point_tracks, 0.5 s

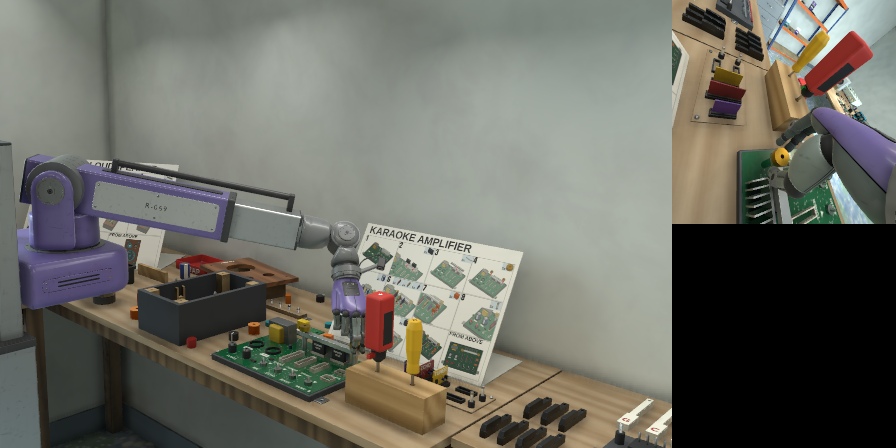R 42 253 1591, -4 98 21, 17 22 -96, 31, tips 15 24 122, 24 70 123, 6 71 123, -8 29 73, -17 30 65. Base. Camera 646, 3 -98 -21
0: (357.6, 288.2, 1.566)
1: (352.5, 337.9, 1.616)
2: (357.4, 346.9, 1.567)
3: (0.015, 0.024, 0.122)
4: (0.024, 0.070, 0.123)
5: (0.006, 0.071, 0.123)
6: (-0.008, 0.029, 0.073)
7: (-0.017, 0.030, 0.065)
base: (0.000, 0.000, 0.000)

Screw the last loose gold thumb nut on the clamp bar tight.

0: (356.7, 287.6, 1.568)
1: (343.1, 340.3, 1.599)
2: (365.9, 343.6, 1.585)
4: (0.023, 0.070, 0.123)
5: (0.007, 0.070, 0.123)
6: (-0.009, 0.031, 0.078)
7: (-0.018, 0.032, 0.069)
